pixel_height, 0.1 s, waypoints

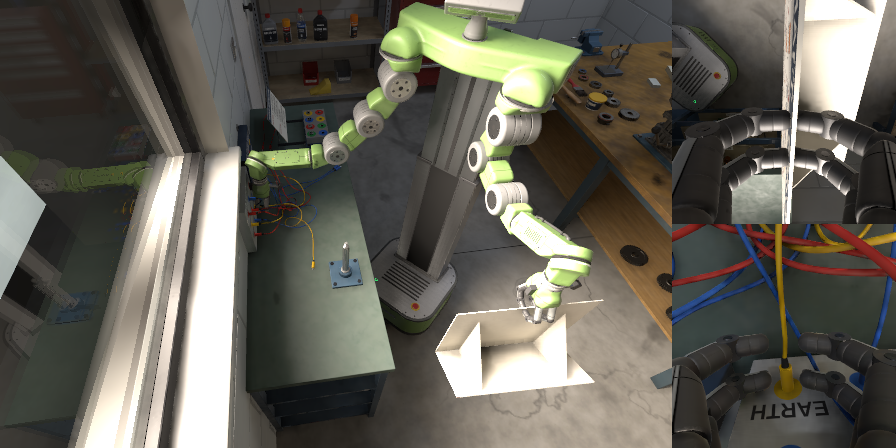R -325 1192 1065, -6 100 -1, 7 0 -100, 22, tips 18 -19 131, 18 19 131, -18 21 131, -18 -19 131. L 542 969 465, 0 100 -1, 10 -1 -100, 0, tips 18 13 129, 18 -2 128, -18 -2 129, -18 13 129. Base. Camera 1250, -1 78 63, 100 1 0

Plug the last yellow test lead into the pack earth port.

R266195108500520501501t500500500i500500500m500498500r500500500 L527308281499500500500t500489492i500516486m500516487r500482487 B500500500
